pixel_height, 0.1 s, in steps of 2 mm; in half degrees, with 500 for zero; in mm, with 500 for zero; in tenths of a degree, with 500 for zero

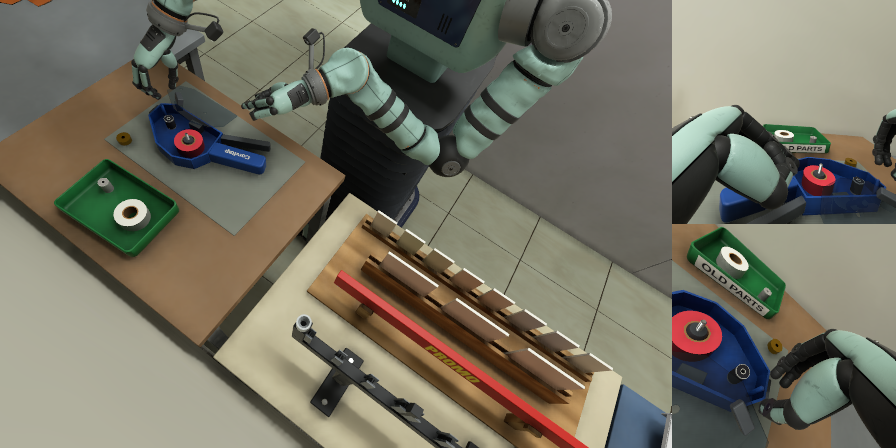R -263 554 545, 0 100 0, -74 0 -67, 21, tips 13 23 104, 20 57 106, 5 57 105. L -93 525 495, -85 50 15, 31 26 92, 0, tips 20 -40 69, 14 -43 105, 5 -36 66. Base. Camera 1483, 12 89 44, 99 -14 0

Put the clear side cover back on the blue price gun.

R163087464497502501501t500500500i500500500m500500500 L247105478498503497500t499501499i500502500m500500497 B500500500
